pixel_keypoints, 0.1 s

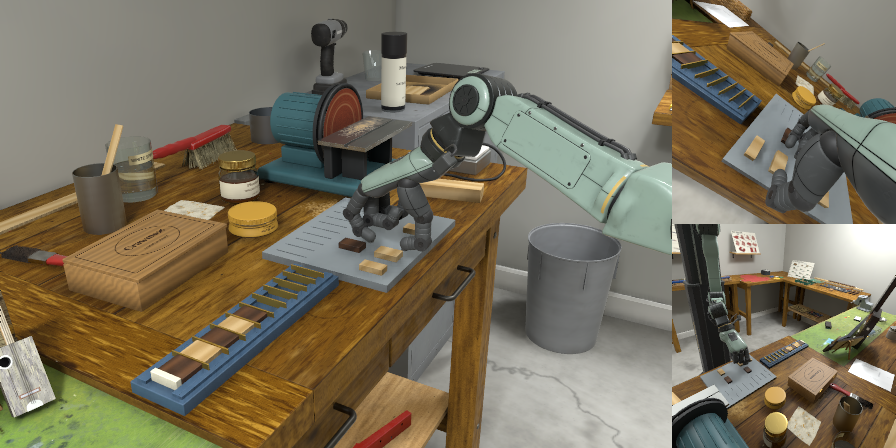R 80 33 976, 1 92 40, -86 -20 47, 25, tips 23 25 129, 23 87 131, 8 52 89, -13 48 79. Base. Camera 463, -2 -91 -41

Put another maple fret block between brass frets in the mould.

R553423501565539500537528503t500500500i500500500m500500500r500500500 B500500500
